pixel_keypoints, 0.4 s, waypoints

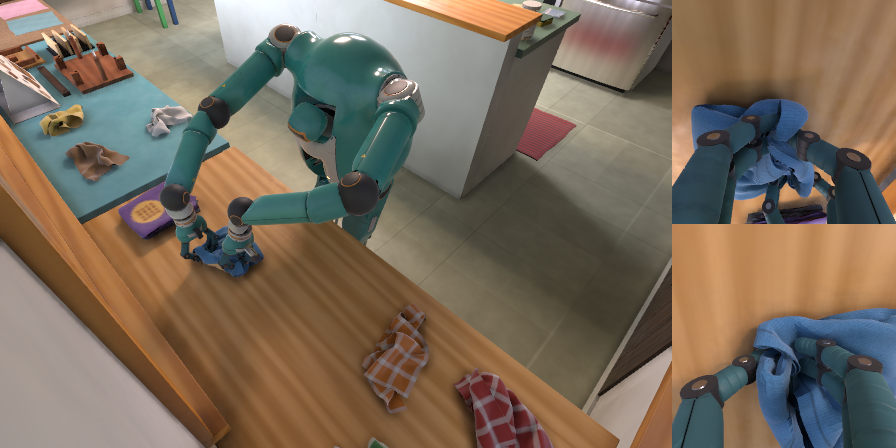R -402 86 1217, 8 66 75, 65 -60 47, 26, tips 0 -24 145, 12 18 145, -12 21 146. L -289 115 1147, -26 62 74, -69 41 -59, 1, tips 0 8 142, 12 -11 144, -12 -10 145. Base. Camera 1761, 0 -67 -74

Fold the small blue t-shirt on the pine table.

R356502505367544509372538499t500530486i500477492m500475491 L402521500397560502401557498t500479487i500518492m500518491 B500500500
